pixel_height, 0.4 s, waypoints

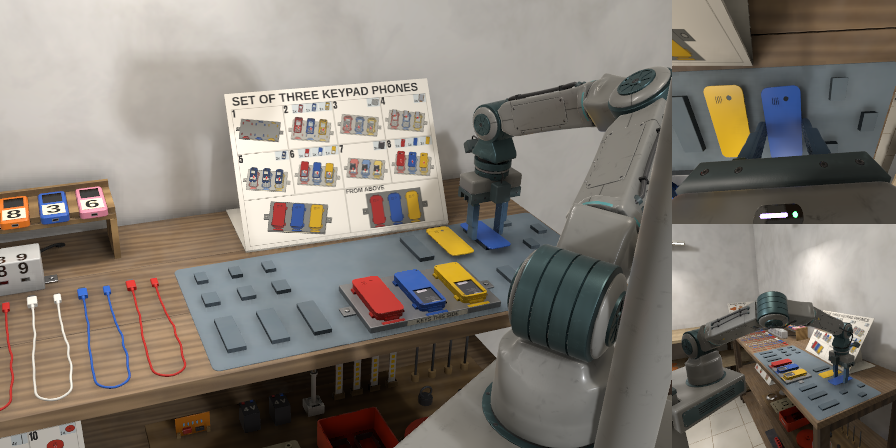R 304 695 1385, 1 100 0, 92 -1 40, 49. Base. Camera 716, 1 44 90, 100 -2 0

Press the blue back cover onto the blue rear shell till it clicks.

R476221058500501500495 B500500500
